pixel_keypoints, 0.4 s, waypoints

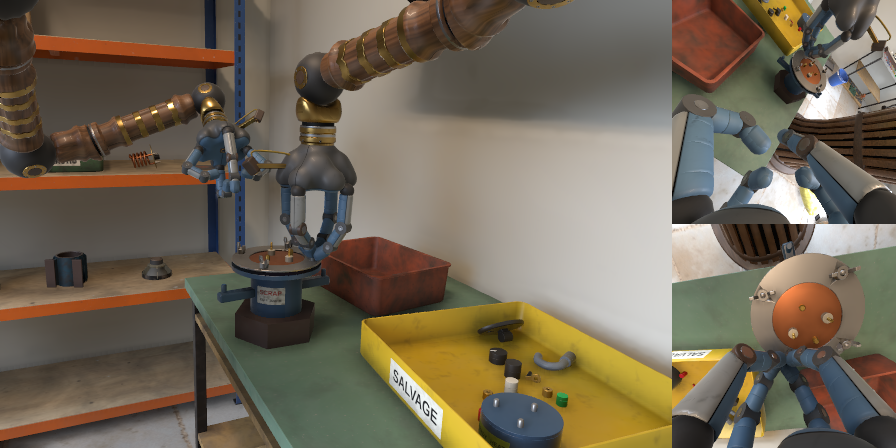R -38 44 903, -4 97 22, 45 -18 87, 0, tips 0 -8 173, 11 4 175, -2 9 174, -13 -6 176. L -221 -81 1148, 33 79 -52, 32 -61 -73, 14, tips 0 0 178, 34 0 132, 0 -34 132, -34 0 132. Base. Camera 401, 4 -97 -22

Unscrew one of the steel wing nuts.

R480434501479541500476536501t500502498i488496492m502491494r514506492 L387384500400437502397450498t500499500i500500500m500500500r500500500 B499500500
